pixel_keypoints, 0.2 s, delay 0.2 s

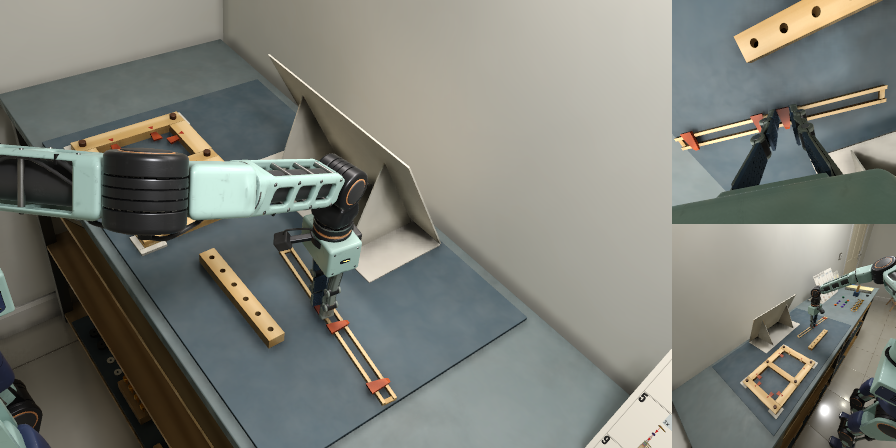R -24 139 1227, -10 73 68, -49 -63 60, 21. Base. Camera 974, 10 -73 -68

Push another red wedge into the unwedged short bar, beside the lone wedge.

R492534491491615492481594490
